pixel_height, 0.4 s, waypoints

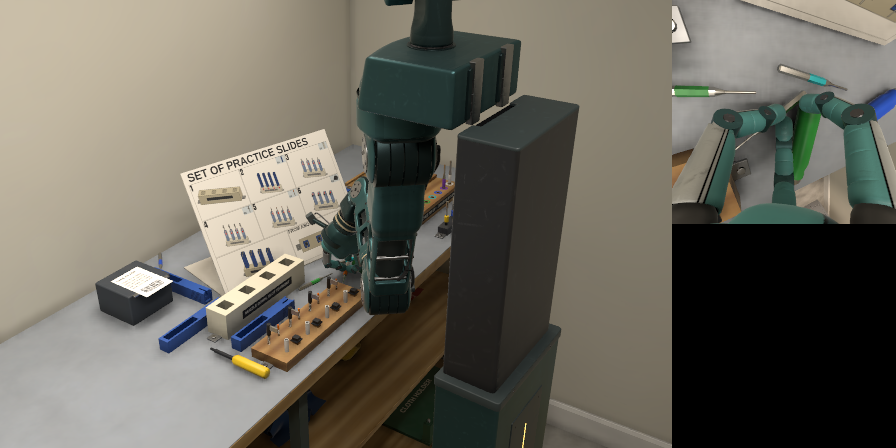R 9 897 1513, 7 90 43, 93 -22 31, 13, tips 0 -7 150, 23 13 153, -8 5 150. Base. Camera 922, -1 46 89, 100 2 0

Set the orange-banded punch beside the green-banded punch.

R345266020500500500487t500506496i500500500m509495495 B500500500
